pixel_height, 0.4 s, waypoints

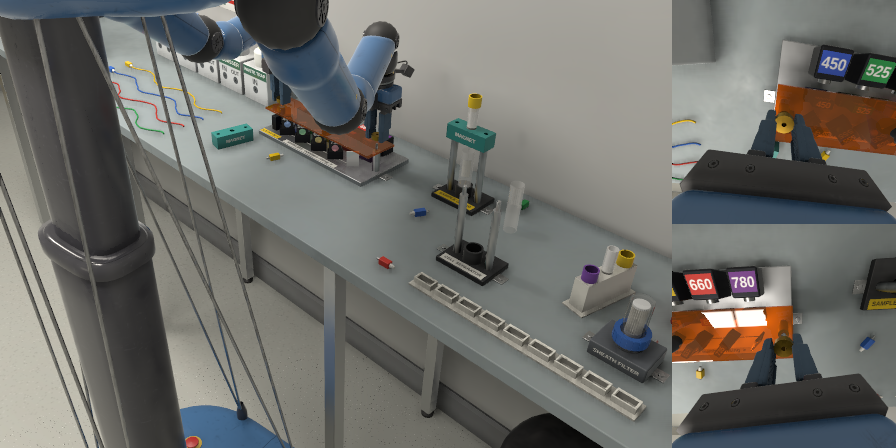R 98 716 1422, 0 100 0, 78 0 -62, 26. L -140 735 1670, 0 100 0, 67 0 -74, 24. Base. Camera 824, 0 56 83, 100 0 0

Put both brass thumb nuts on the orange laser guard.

R376137097500500500474 L280098085500500500476 B500500500
